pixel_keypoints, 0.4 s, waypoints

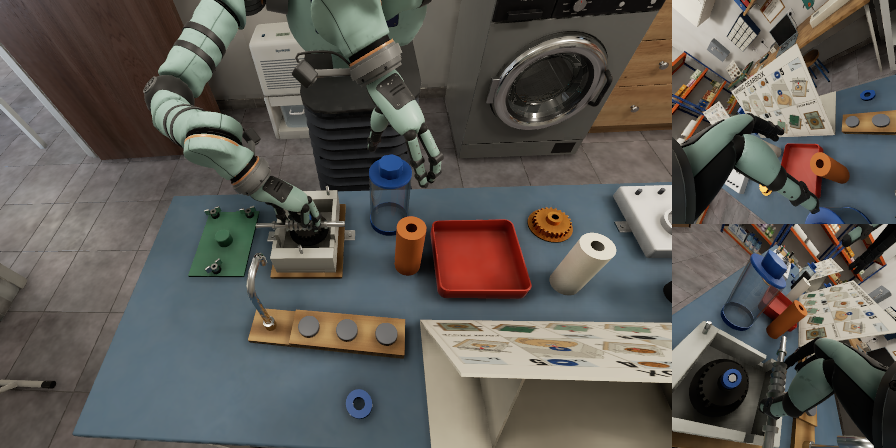R -65 0 630, 10 59 80, 92 25 -30, 31, tips 13 9 105, 13 69 105, 5 38 53. L 86 -87 490, 10 60 80, -67 -55 50, 81, tips 13 10 103, 18 -89 104, 3 -90 105. Base. Camera 601, -10 -59 -80

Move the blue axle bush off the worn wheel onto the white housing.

R424365362435451382455459387t500512499i500489499m500500500 L555297526532388517576435526t500490501i500510501m500510500 B500500500
